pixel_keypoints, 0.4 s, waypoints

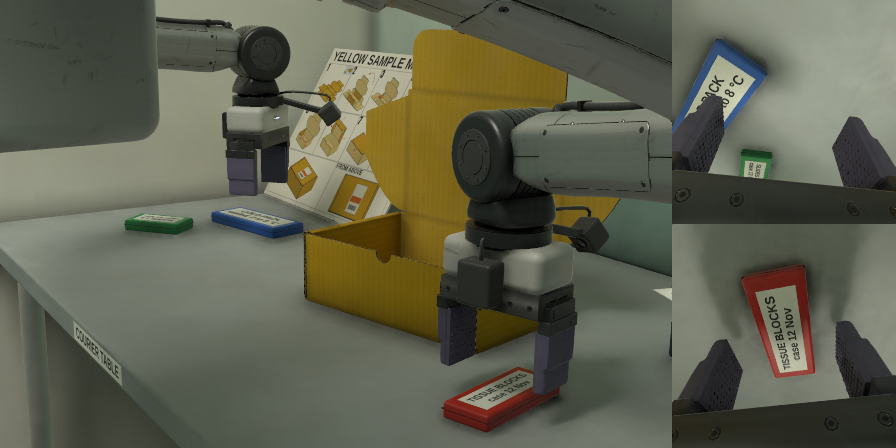R 139 113 817, 0 97 23, 73 16 -67, 81. L -106 -61 1353, 0 98 22, -34 20 -92, 94. Base. Camera 336, 0 -97 -23

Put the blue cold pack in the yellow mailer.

R672491500 L418319558390448569449433546 B500500500
